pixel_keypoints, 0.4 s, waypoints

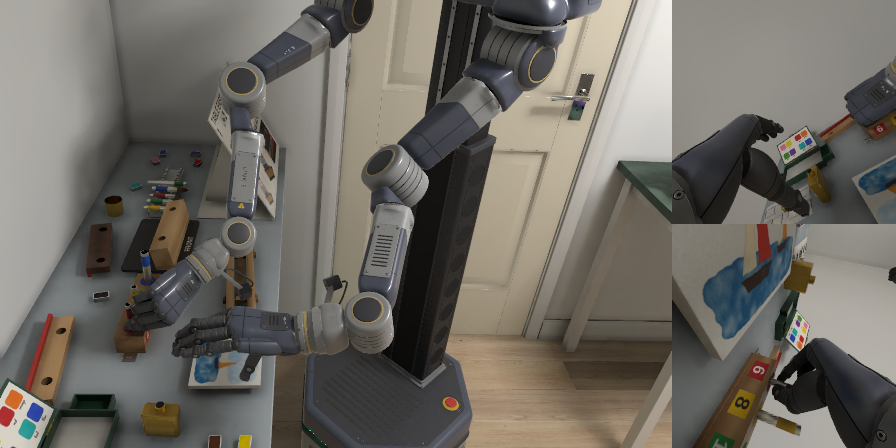R -364 172 1029, -91 36 23, 0 54 -84, 0, tips 17 37 124, 16 57 126, 6 45 62, -10 43 55, -22 41 51. L -179 196 849, -70 62 36, 72 56 42, 96, tips 15 12 123, 21 -106 124, 4 -106 125, -13 -107 122, -28 -104 102. Base. Camera 788, 7 -84 -54

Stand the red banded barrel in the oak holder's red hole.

R354610501300638504296652500t500497500i499502500r500500500l500500500 L432627500i500500500m500500500 B500500500
